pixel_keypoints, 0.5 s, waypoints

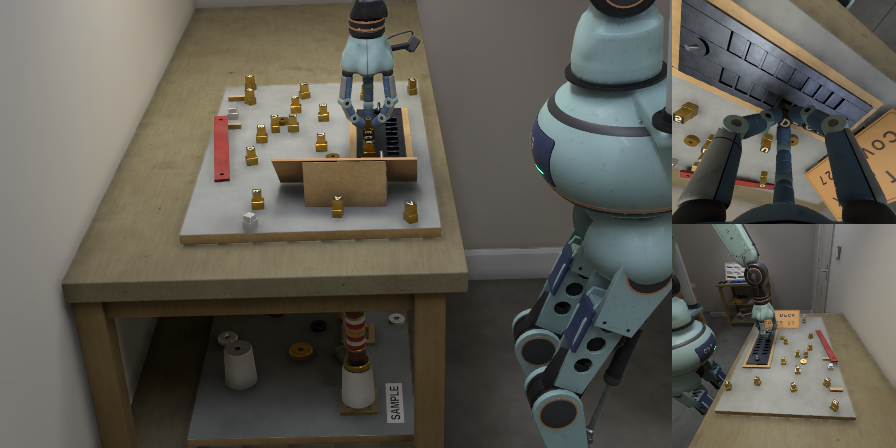R 56 -182 1655, 3 87 49, -3 49 -87, 11, tips 0 -11 147, 12 8 147, -13 7 147. Base. Camera 722, -4 -87 -49

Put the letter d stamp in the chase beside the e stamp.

R530245502531341499531348504t500504498i492497496m509498496 B500500500
